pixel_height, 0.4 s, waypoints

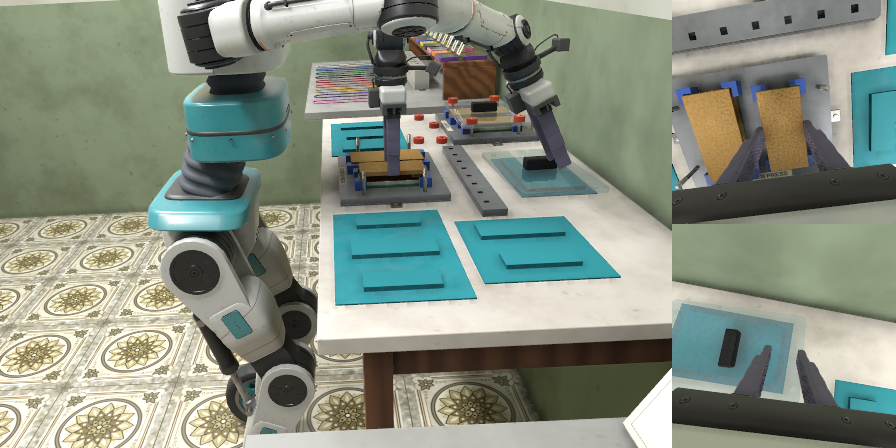R 416 363 1119, 44 90 2, 5 -1 -100, 42. L 98 384 1187, 0 100 0, 1 0 -100, 64. Base. Camera 437, -2 40 92, 100 5 0

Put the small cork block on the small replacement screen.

R557156074 L391167043500500500496 B500500500
